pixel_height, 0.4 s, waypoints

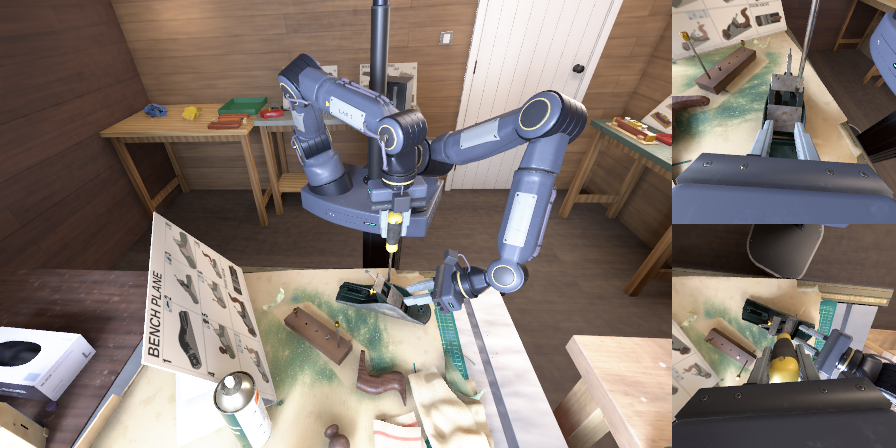R 108 425 544, 0 100 0, 100 0 10, 32. L 158 604 511, -77 57 28, 34 0 94, 30. Base. Camera 670, -3 59 80, 100 5 0

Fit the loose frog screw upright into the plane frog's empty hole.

R388241209498500500468 L410294065500500500500
